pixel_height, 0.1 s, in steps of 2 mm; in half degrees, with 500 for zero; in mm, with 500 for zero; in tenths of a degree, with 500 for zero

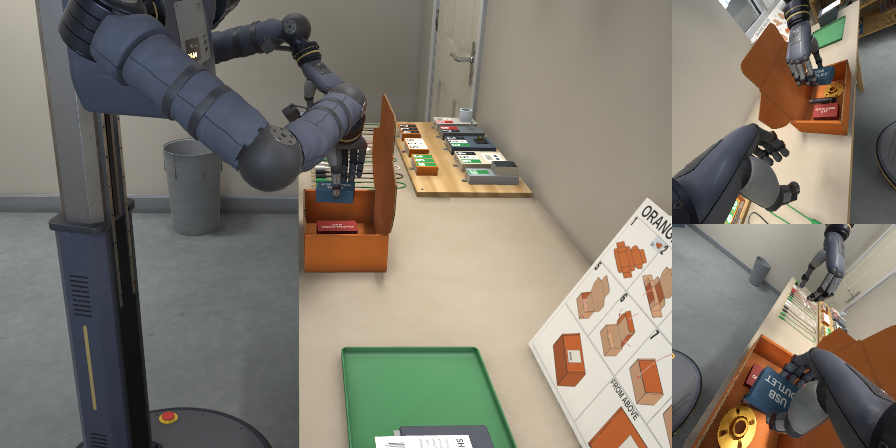R 16 525 1413, 0 100 0, 5 0 100, 47, tips 15 14 124, 21 76 126, 4 76 125, -12 75 121, -28 90 109. L -22 468 1687, 0 100 1, -72 0 70, 38, tips 15 -20 124, 21 -74 125, 4 -74 125, -13 -74 122, -27 -76 109. Base. Camera 1505, 1 40 92, 100 -3 0

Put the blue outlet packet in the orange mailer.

R337179489501489500485t499512499i500494499m500495499r500498500l500500500 L320120519500500500499t500500500i500499500m500500500r500500500l500500500 B500500500
